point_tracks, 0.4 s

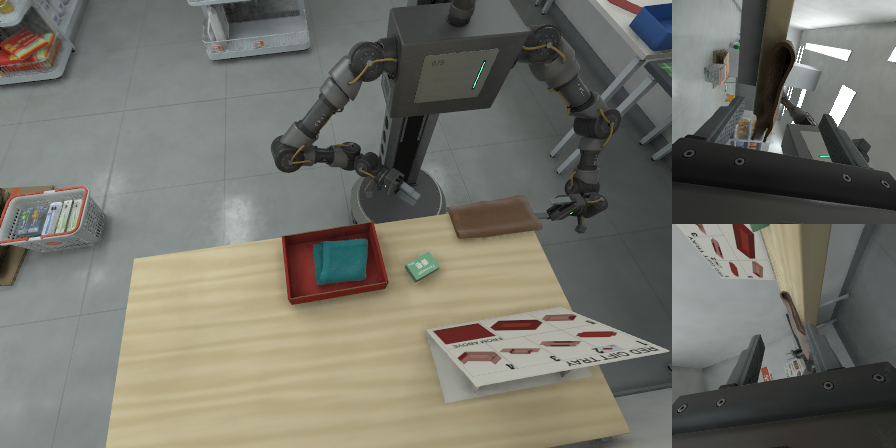R 272 -87 1107, 77 61 -19, 0 29 96, 50. L 728 -52 1121, -98 7 -20, 14 -47 -87, 90. Base. Camera 995, -2 -45 -89
0: (385.8, 177.9, 1.130)
1: (415.8, 194.3, 1.074)
2: (411.0, 201.7, 1.141)
10: (569.9, 206.2, 1.145)
11: (553.1, 199.9, 1.073)
12: (531.0, 215.9, 1.169)
base: (0.000, 0.000, 0.000)

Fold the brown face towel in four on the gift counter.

0: (384.9, 178.2, 1.129)
1: (414.9, 194.5, 1.073)
2: (410.2, 201.9, 1.140)
10: (569.2, 207.0, 1.145)
11: (552.7, 200.6, 1.073)
12: (530.4, 216.6, 1.168)
